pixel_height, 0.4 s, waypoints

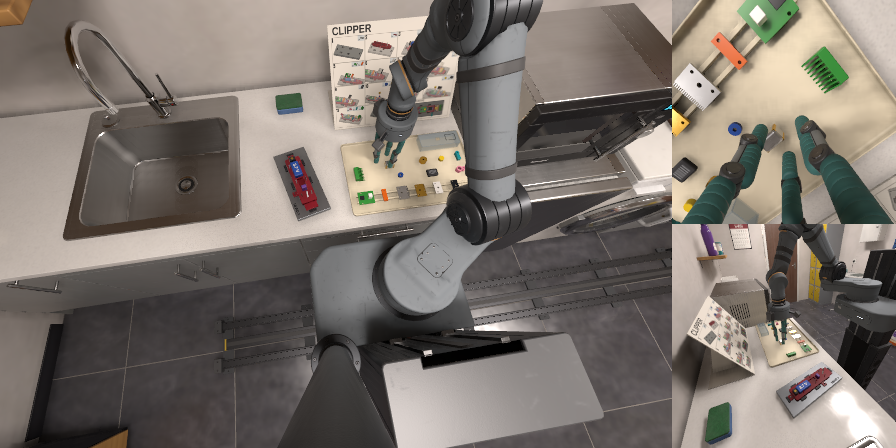R 156 713 501, 0 100 0, -99 0 -15, 37. Base. Camera 768, 0 93 36, 100 0 0

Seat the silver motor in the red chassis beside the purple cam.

R382162031500498500500 B500500500
